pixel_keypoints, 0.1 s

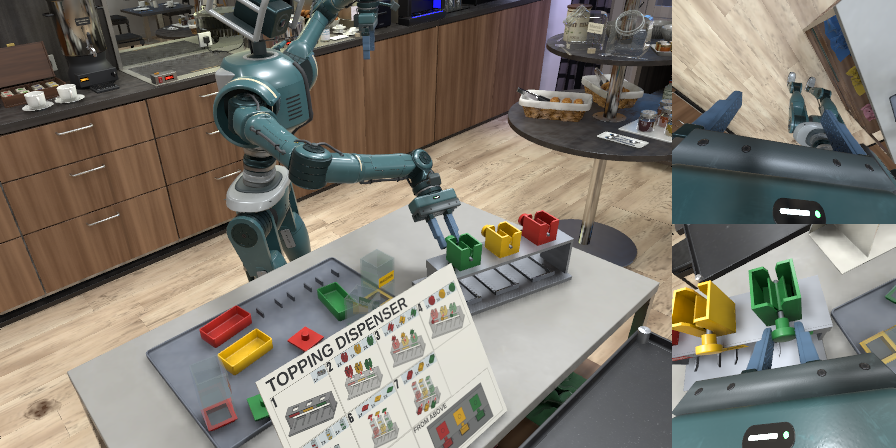R 269 41 1273, 34 90 -26, -91 25 -33, 29. L 108 -563 1752, 6 86 50, -18 50 -85, 110. Base. Camera 831, -6 -86 -50

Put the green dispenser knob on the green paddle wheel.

R594458498617524494609528502 L531183500 B500500500
